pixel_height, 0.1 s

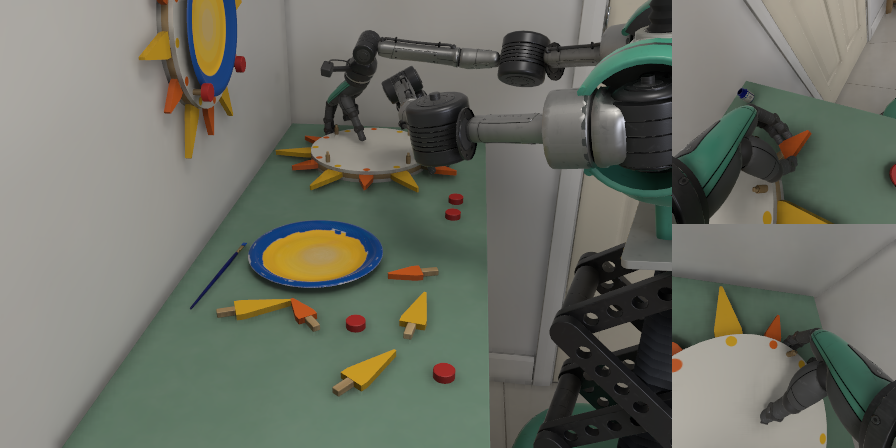R 8 568 1552, 13 98 -15, -61 20 77, 96, tips 15 -12 123, 24 106 124, 6 107 126, -10 40 66, -21 39 60. L 202 580 1383, 1 100 -2, -68 -1 -73, 24, tips 16 -28 124, 24 -66 125, 6 -67 125, -10 -43 56, -22 -41 51. Base. Camera 603, -1 46 89, 100 3 0

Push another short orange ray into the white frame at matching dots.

R344134034t500500500i500500500m500500500r500500499l500500500 L437164023500500501485t498487497i499507498m499506498r500500500l500500500 B500500500
